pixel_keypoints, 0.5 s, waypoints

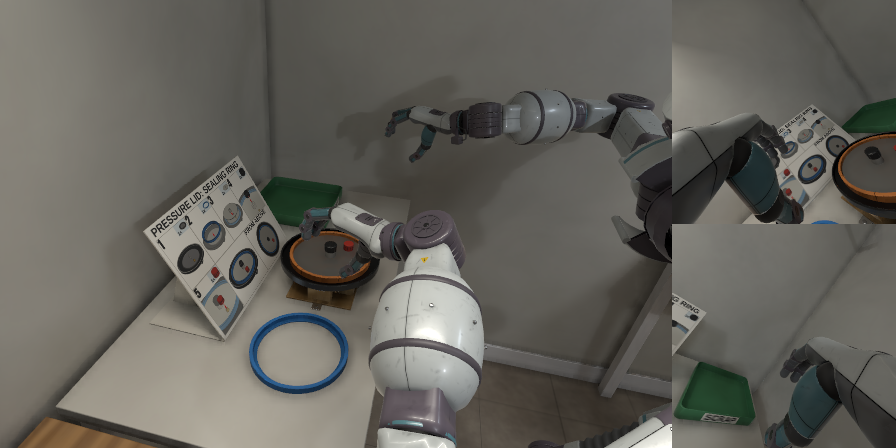R 196 -238 1244, -44 48 76, -62 -78 13, 82, tips 22 6 153, 34 106 155, 9 110 154. L -14 53 850, -49 53 69, 64 76 -12, 82, tips 22 -6 153, 34 -106 155, 9 -110 154. Camera 730, 5 -85 -52

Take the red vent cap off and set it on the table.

R590338500573393501557364499t500512500i500487500m500485500 L524472644511536633493502637t500481500i500515500m500515500
